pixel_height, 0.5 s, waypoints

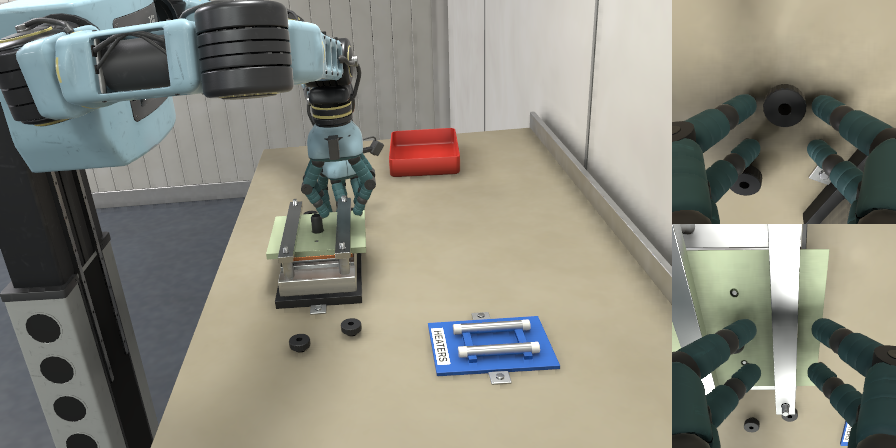R -31 416 963, 0 100 0, 100 0 -2, 37, tips 18 -26 131, 19 27 131, -19 26 131, -19 -26 131. L -35 514 1145, 0 100 0, 39 0 -92, 37, tips 19 27 131, 19 -27 131, -19 -26 131, -19 26 131. Base. Camera 530, -4 42 91, 100 9 0

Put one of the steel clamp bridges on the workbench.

R343220084500500500500i500500499m500500500r500500500 L342212015500499501499t500500500i500500500m500500500r500500500 B500500500
